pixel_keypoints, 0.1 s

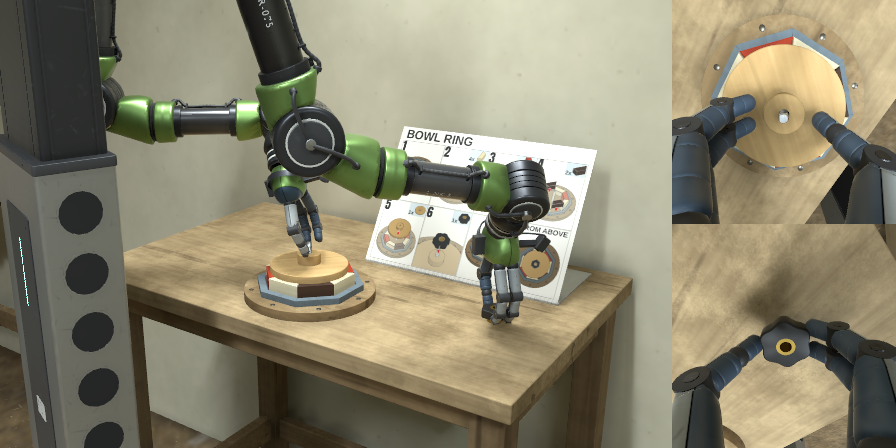R 269 142 1365, 0 95 31, 23 30 -93, 38, tips 0 -28 145, 12 27 147, -12 28 146. L -52 33 1508, 30 92 26, -18 32 -93, 52, tips 0 35 145, 12 -34 147, -12 -34 146. Base. Camera 600, 0 -95 -31

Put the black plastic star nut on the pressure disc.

R645477499635572494647585505t500509498i500492498m500491498 L445399509467496506475475509t500500500i500500500m500500500 B500500500
